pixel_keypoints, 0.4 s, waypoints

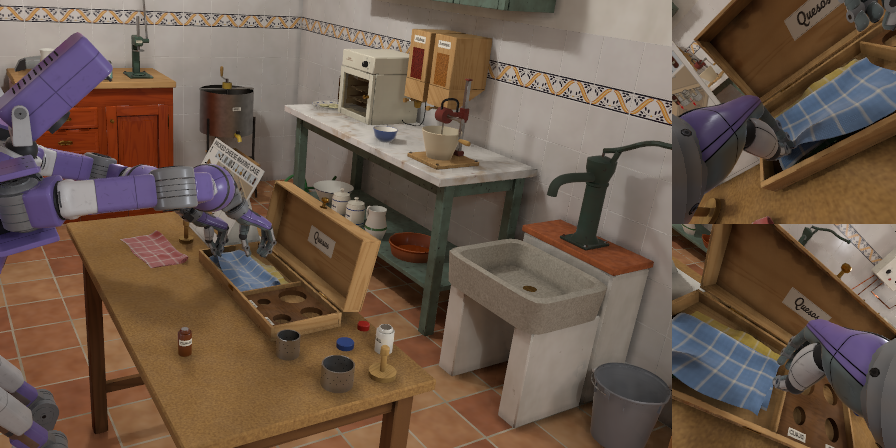R -224 74 1888, -8 93 35, 87 -11 47, 19, tips 15 30 125, 21 64 125, 4 64 126, -13 64 121. L -351 84 2037, 0 92 39, -85 21 -49, 0, tips 13 -43 124, 21 -49 125, 3 -50 125, -13 -47 122. Base. Camera 877, 8 -93 -35

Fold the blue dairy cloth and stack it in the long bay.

R420478500411540499426537501t500500499i500500500m500500500r500500501 L380483500t503498497i499496499m501494499r500489500 B500500500
